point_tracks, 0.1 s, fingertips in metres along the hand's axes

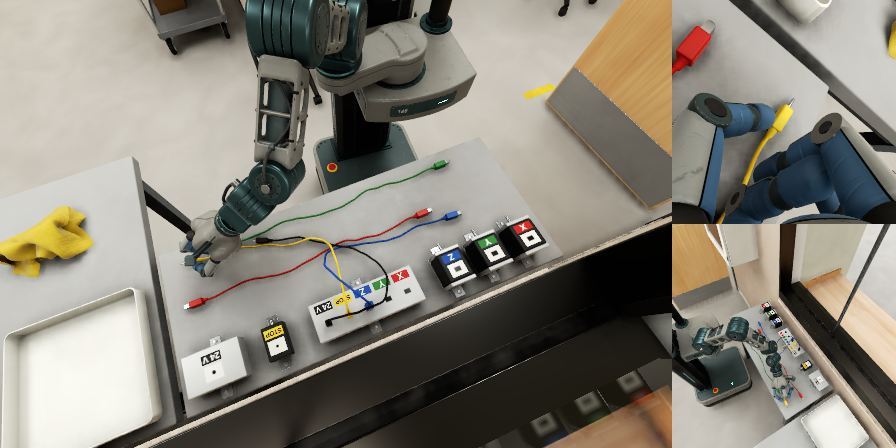R -319 70 715, -66 43 61, -24 -90 37, 27, tips 0 -24 157, -17 0 122, 0 22 158, 23 0 94. Base. Camera 717, -4 -38 -92
0: (218.7, 231.7, 0.642)
1: (197.1, 263.0, 0.707)
2: (195.5, 244.0, 0.724)
3 thumb: (0.000, -0.024, 0.157)
4 index: (-0.017, 0.000, 0.122)
5 middle: (0.000, 0.022, 0.158)
6 ring: (0.023, 0.000, 0.094)
base: (0.000, 0.000, 0.000)

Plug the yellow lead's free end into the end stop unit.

0: (215.9, 234.5, 0.652)
1: (194.6, 265.1, 0.716)
2: (193.3, 246.5, 0.734)
3 thumb: (0.000, -0.023, 0.157)
4 index: (-0.025, 0.000, 0.108)
6 ring: (0.023, 0.000, 0.098)
